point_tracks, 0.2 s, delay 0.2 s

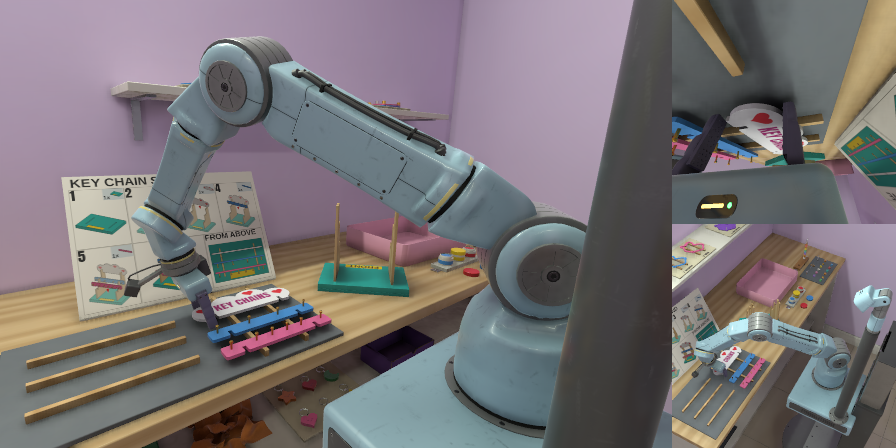R -278 165 729, 17 91 39, -63 -21 75, 71. Base. Camera 1151, 3 -97 -24
0: (176.3, 252.8, 0.682)
1: (204.8, 313.9, 0.695)
2: (189.3, 296.9, 0.763)
base: (0.000, 0.000, 0.000)

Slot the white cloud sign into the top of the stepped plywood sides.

0: (176.3, 252.9, 0.682)
1: (200.8, 309.7, 0.711)
2: (192.6, 300.7, 0.747)
